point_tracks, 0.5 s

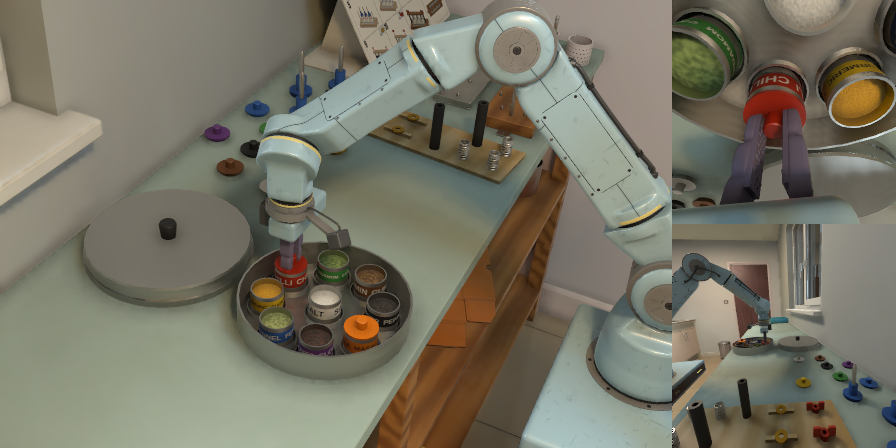R -70 52 1375, -5 80 60, -45 52 -73, 14. Camera 920, 5 -80 -59
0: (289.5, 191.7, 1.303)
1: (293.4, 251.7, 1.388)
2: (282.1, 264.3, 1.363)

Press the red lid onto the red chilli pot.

0: (288.9, 191.9, 1.304)
1: (295.0, 250.2, 1.392)
2: (280.2, 266.9, 1.359)
